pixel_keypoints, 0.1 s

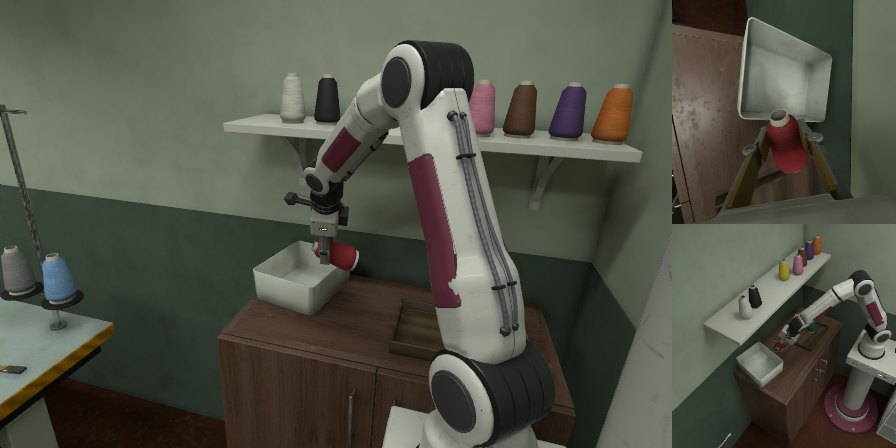R -25 67 1048, -1 62 78, 12 -78 62, 45. Camera 1424, 3 -93 -36

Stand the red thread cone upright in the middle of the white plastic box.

R489484511483536520488510510
